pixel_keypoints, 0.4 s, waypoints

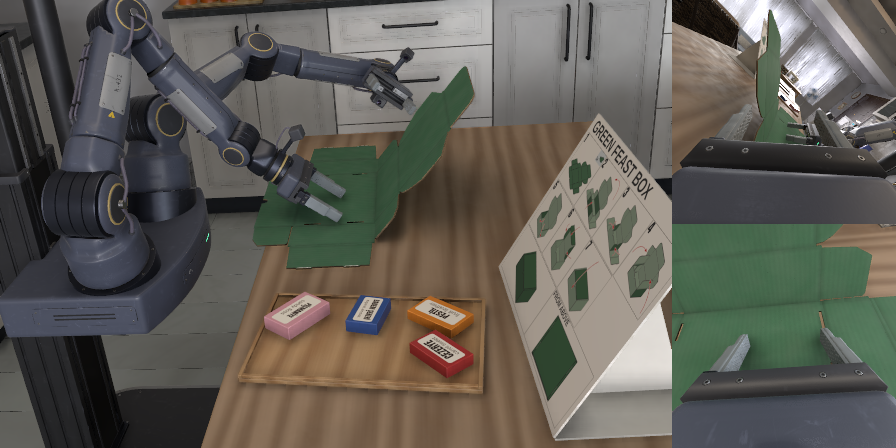R 2 -43 1613, 84 50 19, -7 45 -89, 100. L 128 -282 1802, 10 38 -92, -82 -49 -29, 88. Base. Camera 699, -8 -89 -45

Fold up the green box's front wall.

R450428502502457503498496503 L525272497526297505541329511 B500500500
